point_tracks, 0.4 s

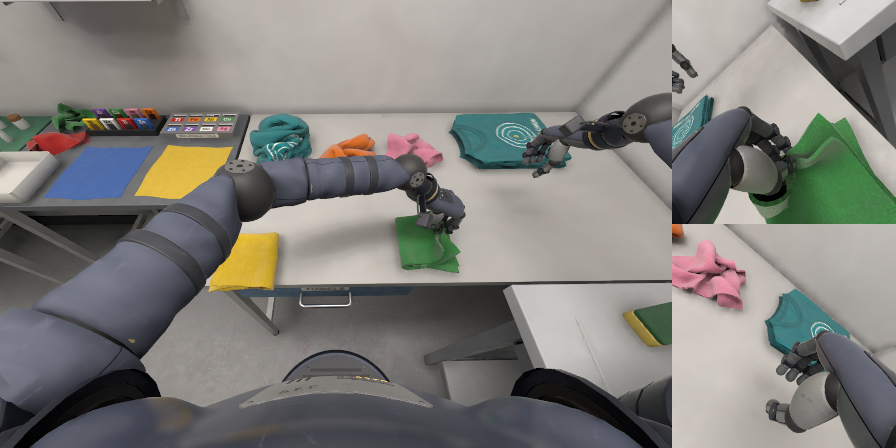R 489 -144 609, 0 56 83, -1 -83 56, 31, tips 15 24 124, 21 70 125, 4 70 125, -12 71 122, -28 73 109. L 266 14 634, 10 56 82, -99 5 9, 0, tips 19 -46 122, 22 -60 126, 4 -53 124, -13 -51 121, -28 -52 110. Base. Head 0 56. Camera 1427, 0 -56 -83
0: (570.9, 121.1, 0.510)
1: (537.2, 172.2, 0.595)
2: (527.8, 157.9, 0.623)
3: (0.015, 0.024, 0.124)
4: (0.021, 0.070, 0.125)
5: (0.004, 0.070, 0.125)
6: (-0.012, 0.071, 0.122)
7: (-0.028, 0.073, 0.109)
10: (451.9, 198.4, 0.535)
11: (434.4, 228.6, 0.634)
12: (442.4, 228.3, 0.633)
13: (0.019, -0.046, 0.122)
14: (0.022, -0.060, 0.126)
15: (0.004, -0.053, 0.124)
16: (-0.013, -0.051, 0.121)
17: (-0.028, -0.052, 0.110)
base: (0.000, 0.000, 0.000)
head: (-0.001, 0.976)

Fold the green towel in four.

0: (570.9, 121.2, 0.510)
1: (537.1, 172.3, 0.595)
2: (527.7, 158.0, 0.623)
10: (454.6, 207.8, 0.561)
11: (436.8, 235.3, 0.661)
12: (444.5, 235.0, 0.659)
13: (0.021, -0.078, 0.101)
14: (0.019, -0.033, 0.113)
15: (0.005, -0.045, 0.119)
